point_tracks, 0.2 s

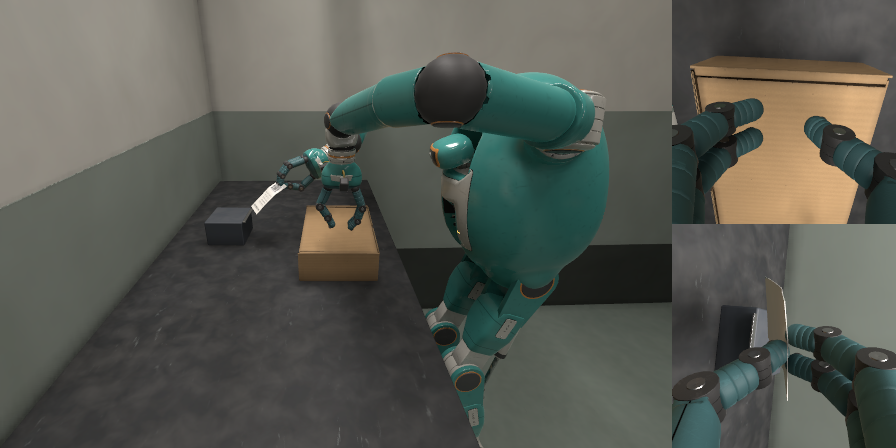R -152 -116 1005, -82 55 -16, -39 -75 -53, 0, tips 0 -5 144, 12 9 146, -12 8 146. L 13 -5 832, 0 91 42, -100 0 0, 28, tips 0 23 146, 12 -22 147, -12 -22 147. Base. Camera 495, 1 -91 -42
0: (316.9, 161.0, 1.025)
1: (283.8, 185.4, 1.010)
2: (280.5, 179.8, 1.000)
3: (0.000, -0.005, 0.144)
4: (0.012, 0.009, 0.146)
5: (-0.012, 0.008, 0.146)
10: (340.7, 171.9, 0.782)
11: (330.3, 220.8, 0.832)
12: (350.5, 220.8, 0.832)
13: (0.000, 0.023, 0.146)
14: (0.012, -0.022, 0.147)
15: (-0.012, -0.022, 0.147)
base: (0.000, 0.000, 0.000)

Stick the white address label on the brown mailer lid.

0: (325.3, 161.6, 1.044)
1: (297.5, 187.5, 1.003)
2: (294.8, 181.9, 0.991)
3: (0.000, -0.001, 0.142)
4: (0.012, 0.005, 0.144)
5: (-0.012, 0.004, 0.144)
10: (340.7, 171.8, 0.782)
11: (330.2, 220.8, 0.832)
12: (350.6, 220.7, 0.832)
